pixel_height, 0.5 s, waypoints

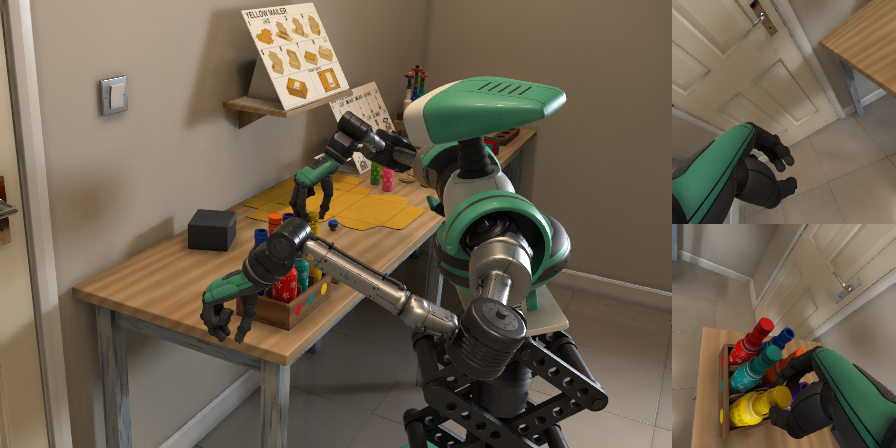R -23 607 1604, 0 100 0, -90 0 -44, 24, tips 15 26 124, 23 65 126, 6 65 125, -10 43 56, -22 41 51. L -143 630 1090, 0 100 -1, 94 0 -34, 13, tips 15 -33 124, 24 -61 125, 6 -61 125, -10 -40 66, -21 -40 59. Base. Camera 822, 2 36 93, 100 -5 0

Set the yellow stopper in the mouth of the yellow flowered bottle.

R312209225500500500514t500490500i500510500m500510500r500499504l500499503 L231332192t500501500m500500500r500500500l500500500 B500500500
